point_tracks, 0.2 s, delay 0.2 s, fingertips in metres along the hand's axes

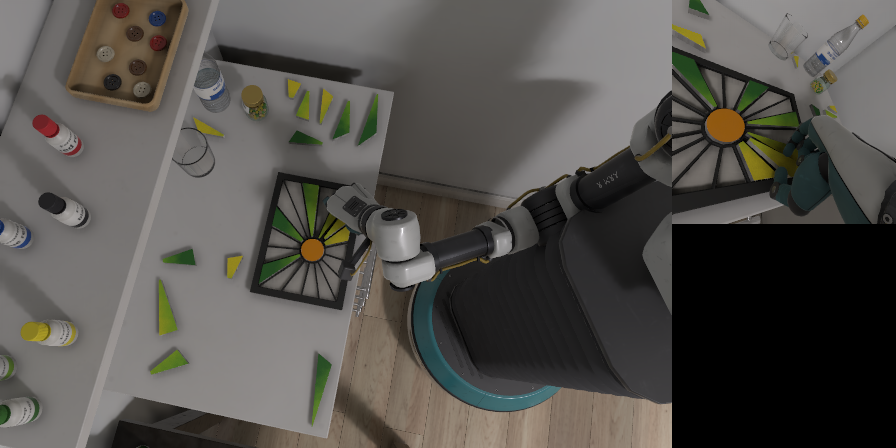R 18 -11 1050, 2 17 99, -72 -68 13, 8, tips 18 30 107, 18 62 108, 7 45 63, -10 43 56, -22 42 51. Base. Camera 1038, -1 -25 -97
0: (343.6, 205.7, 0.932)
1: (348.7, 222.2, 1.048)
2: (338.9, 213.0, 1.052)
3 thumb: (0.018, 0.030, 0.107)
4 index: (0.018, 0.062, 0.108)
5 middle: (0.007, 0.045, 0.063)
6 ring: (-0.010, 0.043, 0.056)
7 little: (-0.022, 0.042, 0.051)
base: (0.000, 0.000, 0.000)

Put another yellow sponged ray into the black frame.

0: (341.4, 208.3, 0.935)
1: (345.3, 223.1, 1.052)
2: (338.3, 216.6, 1.055)
3 thumb: (0.018, 0.036, 0.104)
4 index: (0.019, 0.055, 0.106)
5 middle: (0.007, 0.045, 0.062)
